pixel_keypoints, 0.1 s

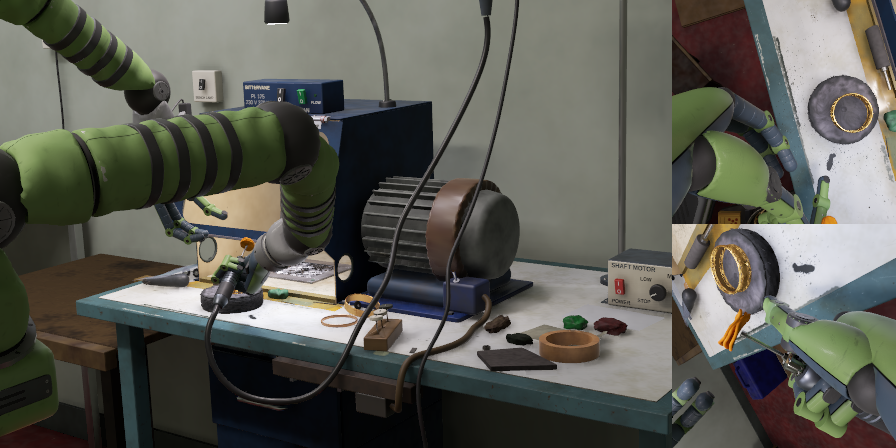R -238 71 1913, -95 -6 31, 14 79 60, 0, tips 73 112 91, 22 34 57, 5 35 55. L -220 -2 1952, 71 71 0, 62 -62 -49, 45, tips 15 -11 147, 23 -71 144, 6 -71 144. Camera 565, -4 -98 -20

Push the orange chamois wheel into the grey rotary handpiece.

R425557499360557504364571503t500500500i500508499m500502499 L323420502376481496361508500t500500500i500500501m500501500
